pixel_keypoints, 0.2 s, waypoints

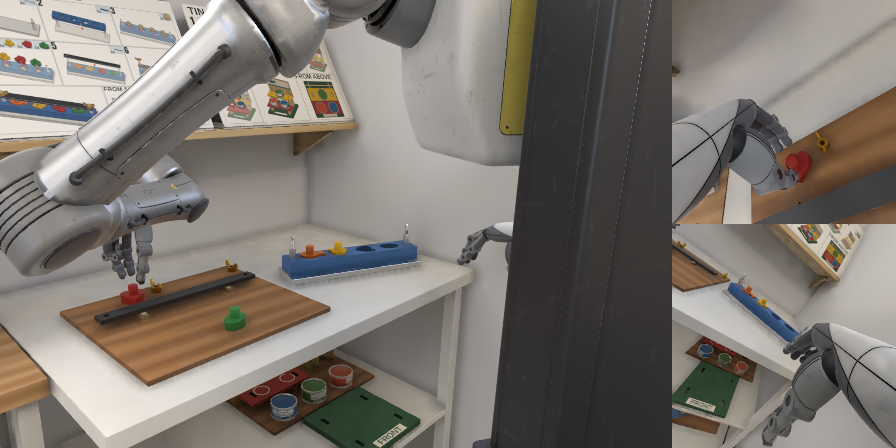R 296 101 1024, -22 84 50, -55 -53 65, 104, tips 9 -10 133, 25 112 135, 7 113 135, -11 113 131. L -381 92 990, -1 97 25, 78 17 -60, 34, tips 14 -26 134, 26 -75 135, 7 -76 135, -11 -44 71. Base. Camera 415, 2 -97 -25

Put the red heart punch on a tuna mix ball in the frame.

R674499501674605500627549500i500500500m500500500r500500500 L293487503307584501291573504t500501500m500500500r500500499 B500500500
